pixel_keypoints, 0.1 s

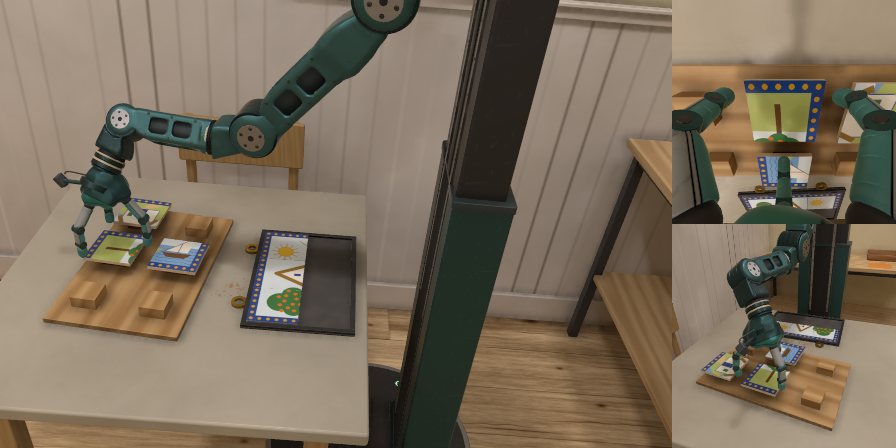R -462 23 1285, -6 82 56, 60 -42 68, 125, tips 0 -71 153, 61 35 152, -61 35 153. Base. Camera 1599, 7 -82 -56

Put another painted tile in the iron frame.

R270442501246540499306494503t500499500i501501500m501499499 B500500500
